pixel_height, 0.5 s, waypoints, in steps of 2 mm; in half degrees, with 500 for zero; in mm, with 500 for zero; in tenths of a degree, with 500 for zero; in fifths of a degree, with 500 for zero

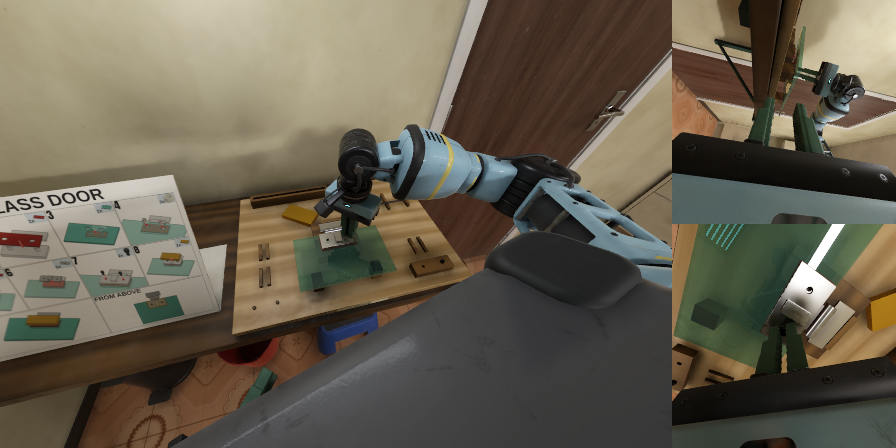R 31 420 356, -4 100 1, -85 -4 53, 8. L -122 479 63, 40 0 92, -1 -100 0, 24. Base. Head -27 48. Camera 1365, 0 74 67, 100 0 0

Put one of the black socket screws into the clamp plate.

R348230472500500499493 L266377443 B500500500 E501500
